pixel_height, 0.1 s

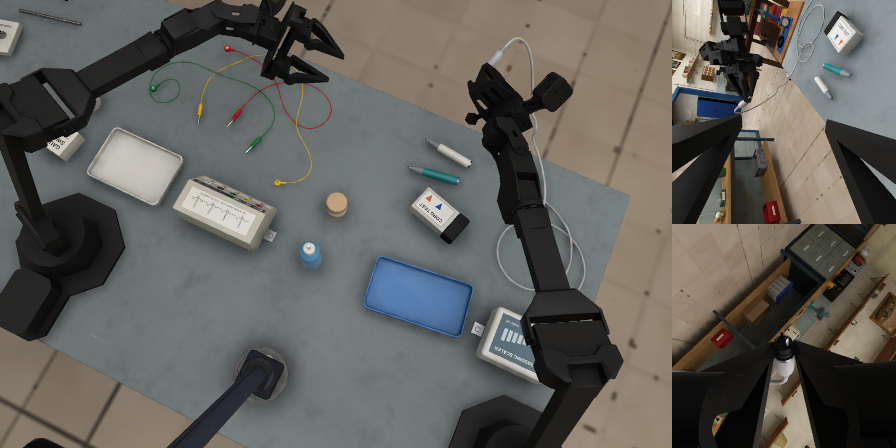R 277 884 538, -3 30 95, -68 -71 20, 15. L -9 858 532, 90 39 -19, -42 90 -14, 63. Camera 1106, 0 96 27, 100 0 0

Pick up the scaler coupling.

R478074224501485498490 L331064247501501500486
